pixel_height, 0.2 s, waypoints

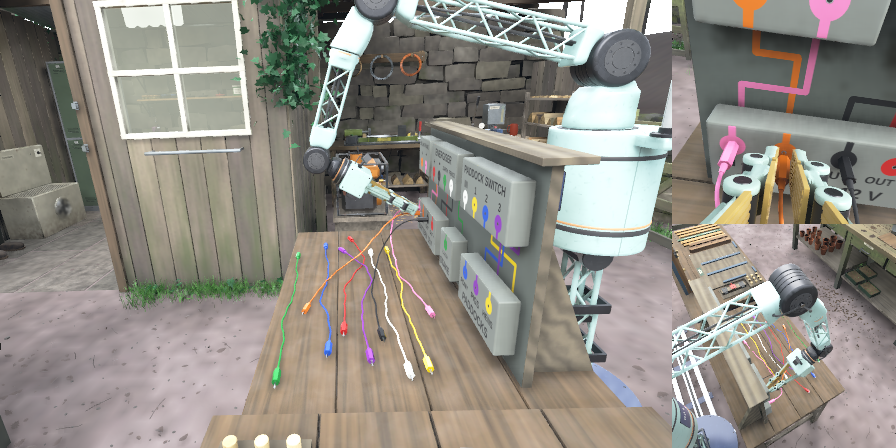R 227 352 1209, 87 50 -1, -1 0 -100, 13. Camera 494, -1 32 95, 100 4 0

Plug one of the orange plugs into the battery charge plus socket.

R412206142500500500488
